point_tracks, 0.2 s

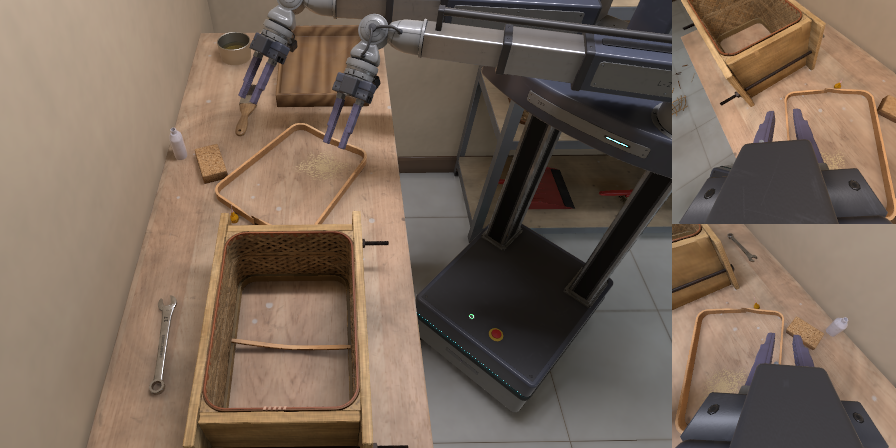R -205 -302 1223, -44 88 20, -78 -48 39, 26. L -1 -180 1123, -34 93 16, -87 -38 31, 26. Camera 966, 0 -63 -78
0: (269.1, 46.5, 1.199)
1: (255.1, 98.4, 1.214)
2: (241.1, 90.9, 1.232)
10: (353.8, 86.1, 1.104)
11: (325.1, 136.3, 1.130)
12: (343.8, 143.3, 1.116)

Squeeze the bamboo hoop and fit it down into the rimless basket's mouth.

0: (270.1, 56.7, 1.221)
1: (256.4, 107.6, 1.236)
2: (242.6, 100.1, 1.254)
10: (353.3, 96.6, 1.125)
11: (325.1, 145.6, 1.151)
12: (343.5, 152.6, 1.137)
